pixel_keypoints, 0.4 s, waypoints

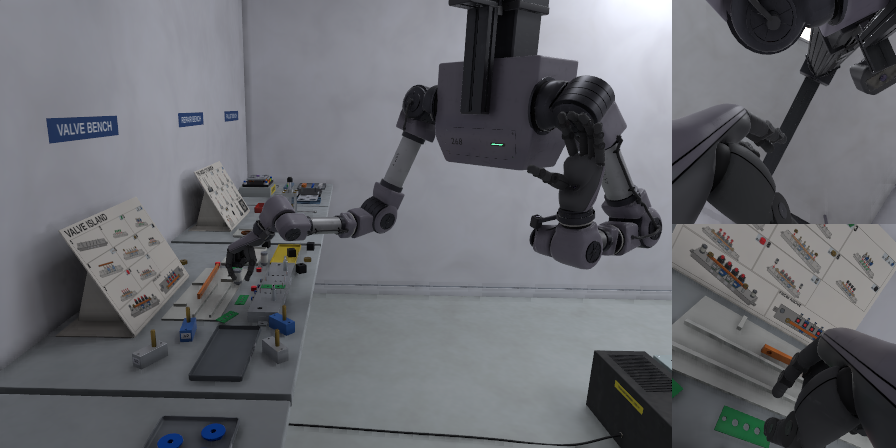R -272 148 1362, -5 97 24, -98 -10 19, 10, tips 15 29 124, 22 64 125, 5 44 75, -11 40 66, -27 37 60. L 390 -145 865, -71 -53 -46, -57 82 -7, 96, tips 15 12 123, 26 -105 124, 5 -106 125, -16 -106 122, -40 -102 103. Base. Camera 545, 1 -97 -24

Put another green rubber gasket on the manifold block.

R404545508412605507399604509t500500500i500501500m500500500r500501500 L743436500t500500500i500500500m500500500 B500500500
